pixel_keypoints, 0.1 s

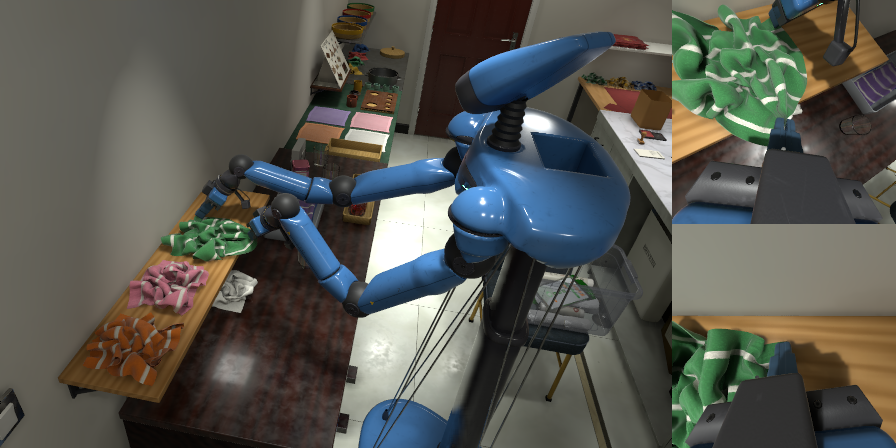R -434 -34 1632, -66 63 42, -3 -57 82, 0. L -246 31 1521, -50 34 80, 71 -36 60, 3. Base. Camera 1247, 7 -82 -57

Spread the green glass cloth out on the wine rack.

R386447503364487500367479505 L433494500420513499415515502 B500500500
